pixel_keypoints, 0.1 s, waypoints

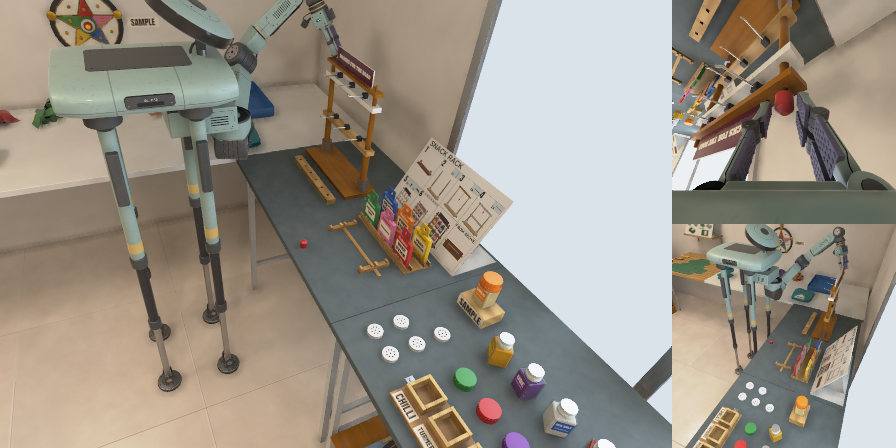R -4 -674 1675, 41 78 47, 24 -59 77, 32. Base. Camera 1772, 9 -78 -62

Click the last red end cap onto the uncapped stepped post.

R482182493494232493498227493 B500501500
